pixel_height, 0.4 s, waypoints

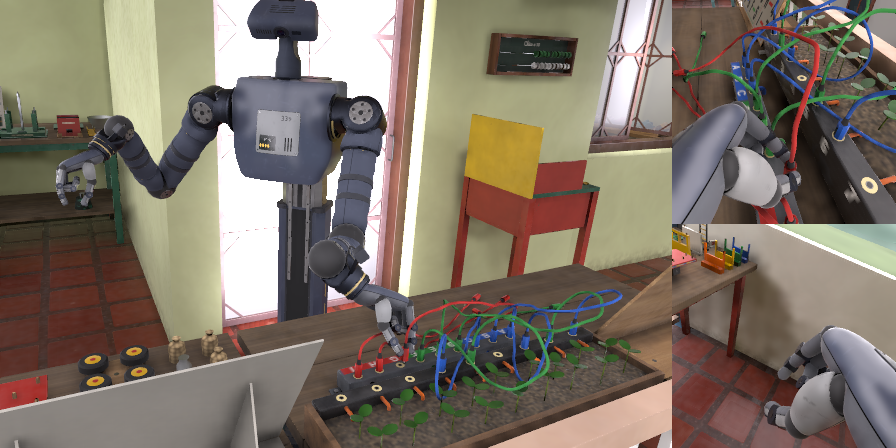R -629 397 1269, 5 92 -39, -84 -17 -52, 15, tips 15 25 124, 15 68 126, 6 43 74, -10 40 66, -21 39 59. L 153 534 873, 28 77 -57, -90 0 -45, 3, tips 15 -33 124, 16 -56 126, 7 -45 63, -10 -43 55, -22 -42 51. Base. Camera 611, 1 32 95, 100 -4 0

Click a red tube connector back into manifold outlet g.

R074199214500500500499t500500500i500500500m500500500r500500499l500500500 L401345073500500500498t501484495i503516494m500501500r500501500l500500500 B500500500
